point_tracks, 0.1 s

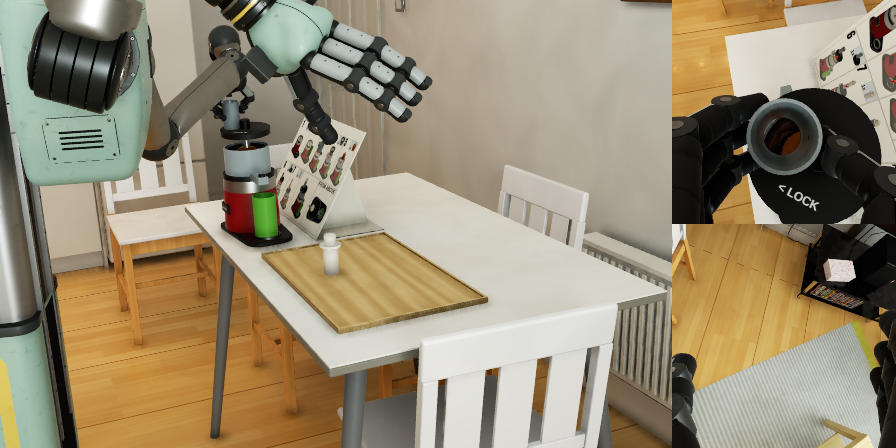R 29 -115 883, 69 64 32, 54 -17 -82, 126, tips 0 -75 145, 23 74 147, 0 74 147, -23 74 147. L -272 -298 2199, -3 57 82, 99 -8 9, 36, tips 0 27 144, 23 -19 145, 0 -26 147, -23 -20 146. Base. Camera 680, -5 -95 -30
0: (280.0, 29.6, 0.845)
1: (325.2, 130.6, 0.944)
2: (405.1, 91.4, 0.823)
3: (0.000, -0.075, 0.145)
4: (0.023, 0.074, 0.147)
5: (0.000, 0.074, 0.147)
6: (-0.023, 0.074, 0.147)
10: (226.6, 74.8, 2.100)
11: (240.7, 107.1, 2.201)
12: (219.0, 108.5, 2.196)
13: (0.000, 0.027, 0.144)
14: (0.023, -0.019, 0.145)
15: (0.000, -0.026, 0.147)
16: (-0.023, -0.020, 0.146)
base: (0.000, 0.000, 0.000)

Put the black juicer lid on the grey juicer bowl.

0: (279.9, 29.7, 0.845)
1: (325.2, 130.6, 0.944)
2: (405.1, 91.4, 0.823)
10: (227.0, 74.5, 2.104)
11: (238.2, 108.2, 2.202)
12: (222.1, 109.2, 2.197)
13: (0.000, 0.007, 0.138)
14: (0.023, -0.011, 0.142)
15: (0.000, -0.008, 0.141)
16: (-0.023, -0.012, 0.144)
